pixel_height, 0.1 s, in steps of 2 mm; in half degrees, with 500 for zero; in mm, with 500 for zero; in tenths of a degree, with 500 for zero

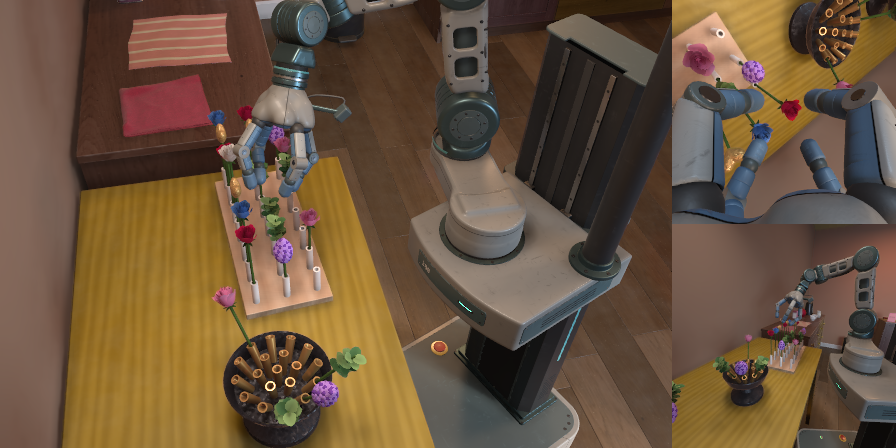R -104 766 856, -18 83 -53, -80 -44 -42, 62, tips 0 -41 157, 41 0 158, 0 40 157, -41 0 158. Base. Camera 1847, 0 71 70, 100 0 0

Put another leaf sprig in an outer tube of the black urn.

R278174531501486511501t500500500i500500500m500500500r500500500
